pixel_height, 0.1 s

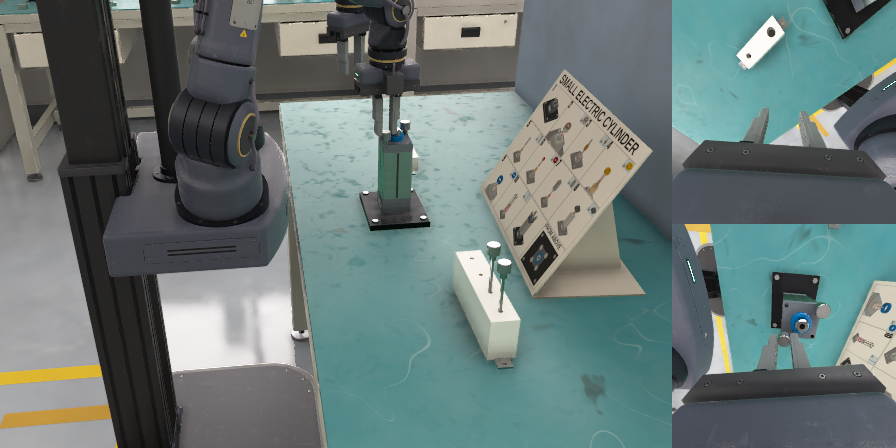R 86 490 1269, 0 100 1, 96 0 27, 18. L 27 457 1557, 0 100 0, -62 0 -78, 43. Base. Camera 680, -1 48 88, 100 1 0

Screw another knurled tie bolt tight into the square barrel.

R385126191500501500515 L350065224 B500500500
